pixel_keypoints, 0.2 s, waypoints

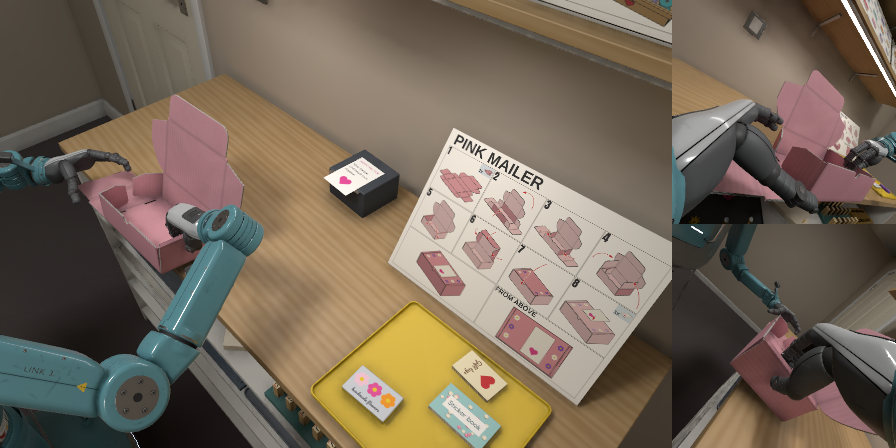R -297 34 1002, -28 46 84, -68 -72 16, 15, tips 14 33 123, 20 62 125, 4 63 125. L -510 -95 1121, 78 53 -32, -62 66 -43, 96, tips 15 21 118, 21 -108 123, 4 -107 125. Base. Camera 1630, 0 -70 -71

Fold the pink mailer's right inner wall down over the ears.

R346466484358532479338501487t501487501i501512500m500511500 L234395500t500493504i500510502m500511501
